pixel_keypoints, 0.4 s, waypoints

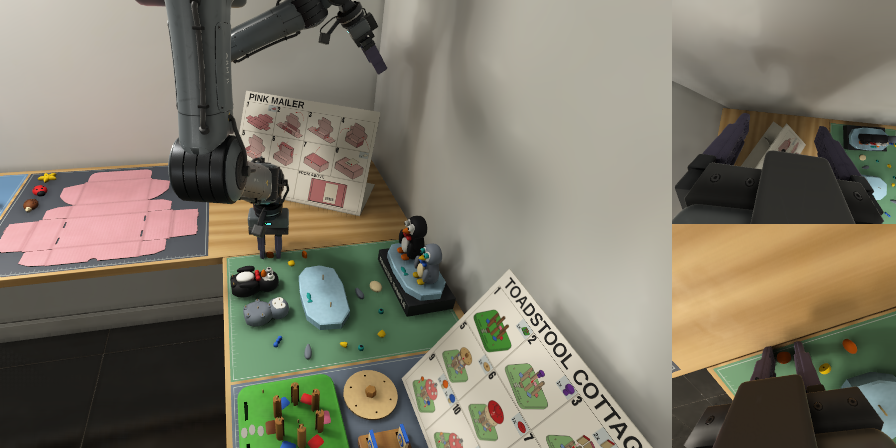R -167 71 1114, -5 81 59, 100 0 8, 30. L 108 -436 1172, 52 64 57, 15 59 -79, 94. Base. Camera 1514, 5 -81 -59

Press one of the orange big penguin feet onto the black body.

R431486491423541496442546487 L517197500
